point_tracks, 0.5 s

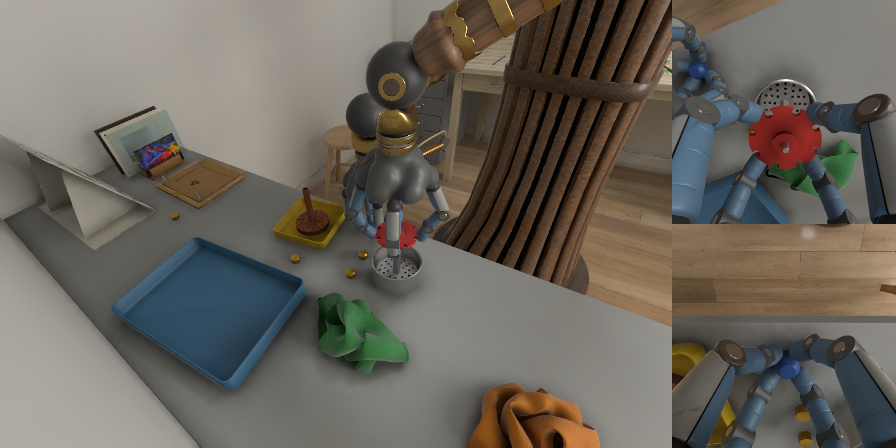R 93 2 810, 12 75 65, 15 64 -75, 20, tips 0 -16 179, 22 0 178, 0 24 179, -18 0 179. L 113 15 615, 12 74 66, 97 4 -22, 69, tips 0 46 179, 44 1 179, 0 -43 178, -45 0 178. Camera 564, -12 -75 -66
0: (370.1, 184.1, 0.731)
1: (370.5, 218.7, 0.825)
2: (374.3, 229.0, 0.795)
3: (0.000, -0.016, 0.179)
4: (0.022, 0.000, 0.178)
5: (0.000, 0.024, 0.179)
6: (-0.018, 0.000, 0.179)
10: (395.1, 178.1, 0.536)
11: (419.0, 232.2, 0.605)
12: (371.3, 229.9, 0.625)
13: (0.000, 0.046, 0.179)
14: (0.044, 0.001, 0.179)
15: (0.000, -0.043, 0.178)
16: (-0.045, 0.000, 0.178)

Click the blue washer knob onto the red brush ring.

0: (370.2, 183.9, 0.731)
1: (371.4, 220.7, 0.818)
2: (373.6, 226.6, 0.801)
3: (0.000, -0.001, 0.171)
4: (0.003, 0.000, 0.168)
5: (0.000, 0.000, 0.167)
6: (0.004, 0.000, 0.166)
10: (395.1, 177.7, 0.536)
11: (420.0, 231.9, 0.605)
12: (370.4, 229.5, 0.626)
13: (0.000, 0.048, 0.178)
14: (0.046, 0.001, 0.179)
15: (0.000, -0.045, 0.179)
16: (-0.047, 0.000, 0.178)
